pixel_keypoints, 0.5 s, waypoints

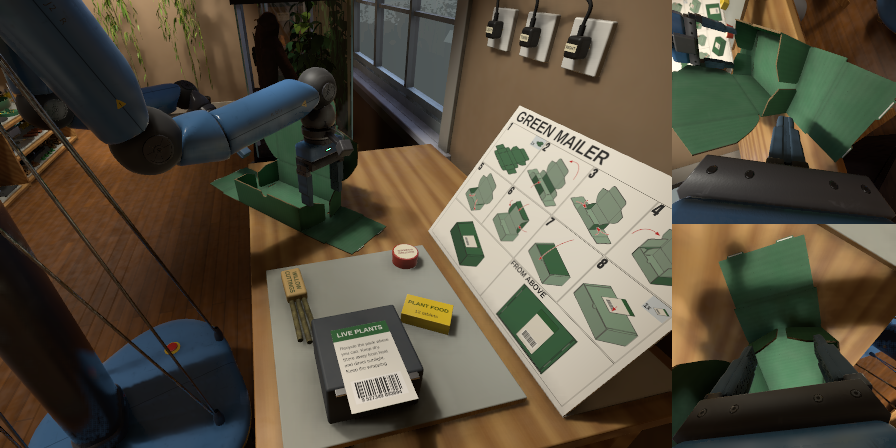R -31 -71 826, 3 83 55, -69 42 -59, 79. L -250 -195 1005, 72 69 1, -50 51 70, 0. Base. Camera 1239, -3 -83 -56

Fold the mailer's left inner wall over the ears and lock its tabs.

R483381507502444508468470503 L376344505406394505408387505
